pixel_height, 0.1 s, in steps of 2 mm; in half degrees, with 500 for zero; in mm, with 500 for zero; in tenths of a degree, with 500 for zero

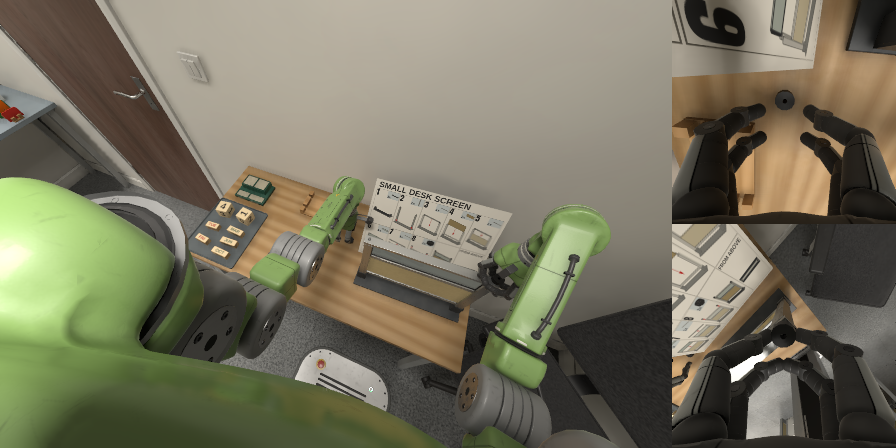R 387 613 214, 0 100 0, 45 0 -89, 20, tips 18 -18 146, 18 18 146, -18 4 142, -18 -7 142. L 37 848 490, 0 100 -1, -31 -1 -95, 41, tips 19 29 147, 18 -28 147, -18 -29 147, -18 28 147. Base. Camera 1652, 0 85 53, 100 0 0

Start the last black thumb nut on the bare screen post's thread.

R492281520500500500485t501517493i501475489m500490495r500511495 L345233400501500500501t500500500i500500500m500500500r500500500 B500500500
